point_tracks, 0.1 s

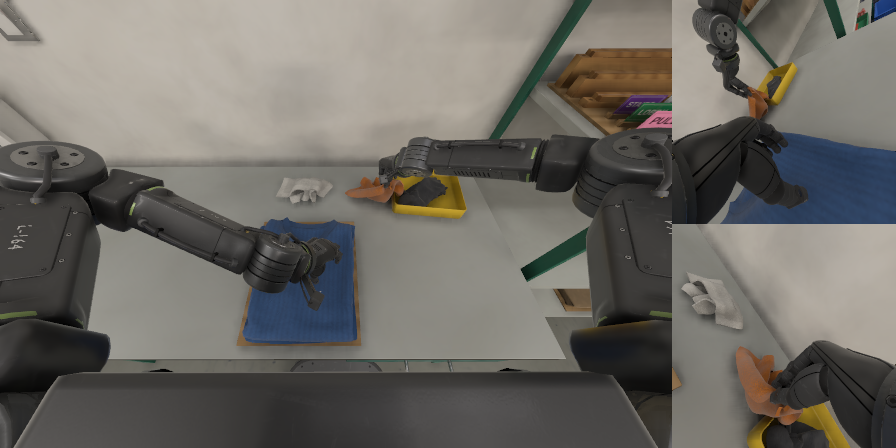R 147 -127 684, 4 52 86, -31 -81 50, 1, tips 12 29 106, 18 42 106, 4 44 107, -10 39 103, -23 40 91. L -23 104 515, 0 58 82, -64 63 -45, 55, tips 13 -6 105, 18 -73 106, 3 -73 105, -11 -74 102, -23 -75 92. Base. Head 0 54. Camera 775, 0 -58 -82
0: (390.1, 150.1, 0.581)
1: (384.7, 183.8, 0.679)
2: (381.9, 179.0, 0.689)
3: (0.012, 0.029, 0.106)
4: (0.018, 0.042, 0.106)
5: (0.004, 0.044, 0.107)
6: (-0.010, 0.039, 0.103)
7: (-0.023, 0.040, 0.091)
10: (322.8, 241.8, 0.417)
11: (314.0, 280.5, 0.498)
12: (335.3, 257.2, 0.532)
13: (0.013, -0.006, 0.105)
14: (0.018, -0.073, 0.106)
15: (0.003, -0.073, 0.105)
16: (-0.011, -0.074, 0.102)
17: (-0.023, -0.075, 0.092)
base: (0.000, 0.000, 0.000)
head: (-0.002, 0.951)

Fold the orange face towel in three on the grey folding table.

0: (392.1, 140.2, 0.559)
1: (384.0, 176.3, 0.657)
2: (381.4, 171.4, 0.667)
3: (0.018, 0.069, 0.084)
4: (0.015, 0.022, 0.095)
5: (0.004, 0.030, 0.099)
6: (-0.010, 0.039, 0.102)
10: (322.8, 241.9, 0.417)
11: (314.0, 280.6, 0.498)
12: (335.3, 257.1, 0.532)
13: (0.013, -0.005, 0.105)
